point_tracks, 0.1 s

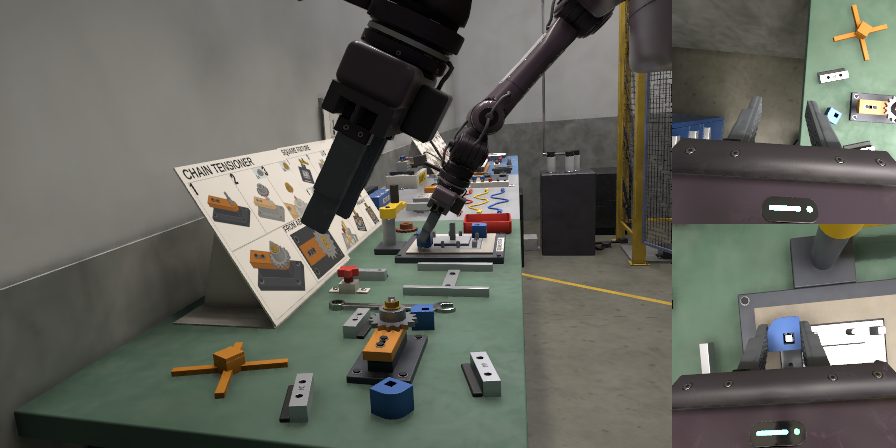R 199 24 1241, -40 86 32, 32 -20 93, 33. L -3 -13 430, -40 86 32, 31 -20 93, 48. Base. Camera 319, -8 -98 -18
0: (448.6, 186.9, 1.202)
1: (421.7, 236.5, 1.216)
2: (425.6, 231.3, 1.265)
10: (398.8, 59.3, 0.392)
11: (343.9, 199.0, 0.462)
12: (316.5, 214.1, 0.398)
base: (0.000, 0.000, 0.000)

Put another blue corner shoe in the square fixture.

0: (448.5, 189.6, 1.203)
1: (422.2, 238.5, 1.223)
2: (425.2, 234.5, 1.260)
10: (398.7, 59.1, 0.392)
11: (343.9, 198.9, 0.462)
12: (316.5, 214.1, 0.398)
